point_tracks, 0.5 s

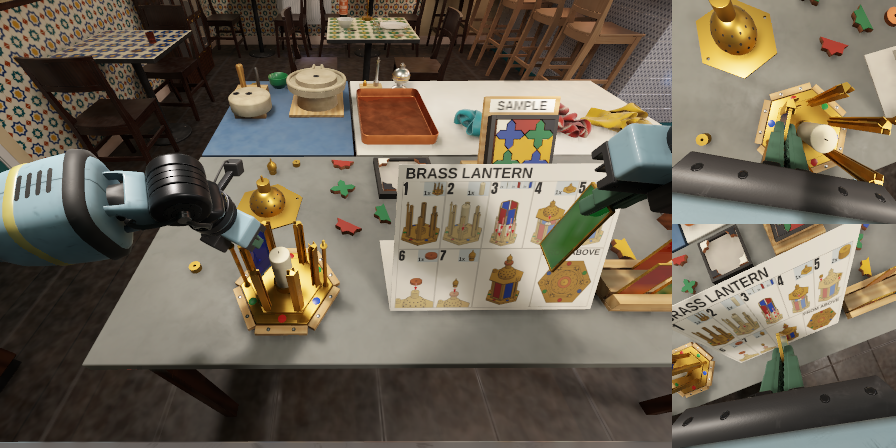R 331 -23 355, 7 35 93, 98 12 -12, 3. L -160 33 548, 19 36 91, 87 37 -33, 3. Base. Head 0 47. Camera 557, 0 -68 -73
0: (705.3, 147.6, 0.243)
1: (585.3, 203.5, 0.357)
2: (605.5, 205.6, 0.354)
10: (218.1, 216.2, 0.438)
11: (257.9, 242.0, 0.544)
12: (248.7, 237.4, 0.552)
base: (0.000, 0.000, 0.000)
head: (-0.001, 0.822)

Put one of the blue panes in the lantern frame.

0: (705.1, 147.1, 0.243)
1: (586.6, 203.3, 0.357)
2: (603.9, 205.1, 0.354)
10: (217.9, 216.1, 0.440)
11: (260.2, 243.3, 0.543)
12: (245.9, 236.1, 0.555)
